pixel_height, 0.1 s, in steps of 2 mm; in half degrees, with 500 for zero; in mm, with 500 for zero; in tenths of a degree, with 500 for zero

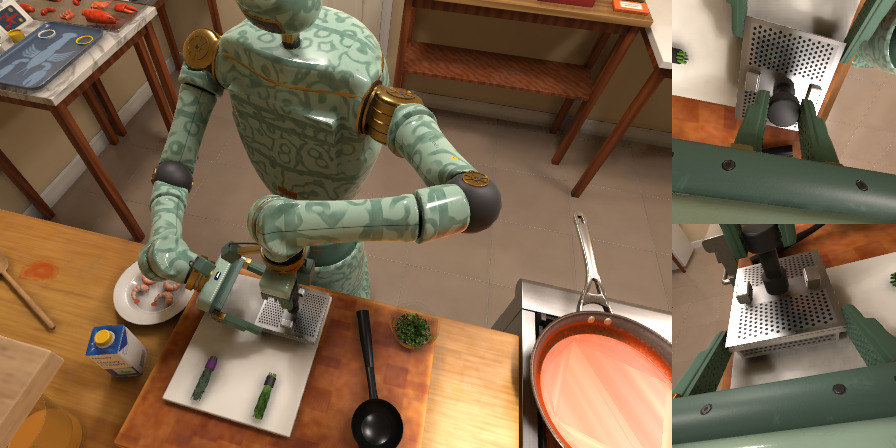R -130 739 371, 89 38 -25, -26 0 -96, 103. L -78 677 357, -1 100 0, 26 1 96, 28. Base. Camera 1740, 1 79 61, 100 -1 0

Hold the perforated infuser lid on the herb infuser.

R266302500500500500490 L290294530500559499472 B500500500
